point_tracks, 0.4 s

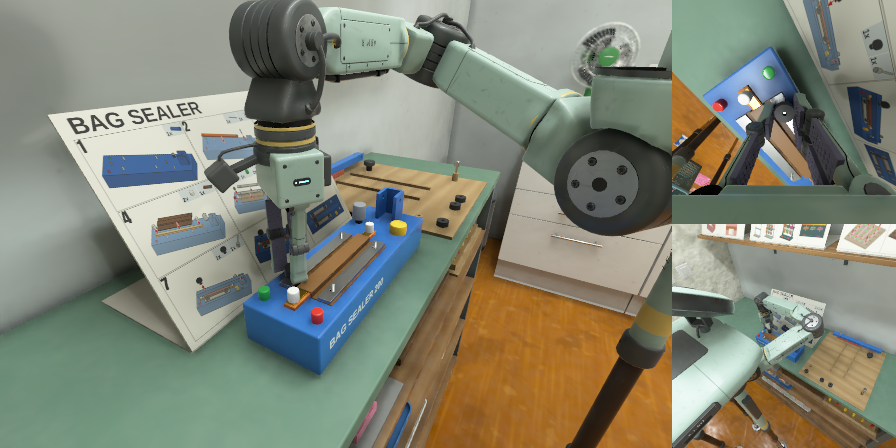R -54 48 430, 0 89 45, -46 -40 79, 23. Base. Camera 323, 0 -89 -45
0: (286.7, 169.5, 0.376)
1: (298.7, 269.7, 0.413)
2: (286.6, 253.0, 0.447)
base: (0.000, 0.000, 0.000)

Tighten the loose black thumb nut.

0: (286.0, 170.8, 0.375)
1: (287.7, 266.3, 0.422)
2: (296.7, 258.5, 0.438)
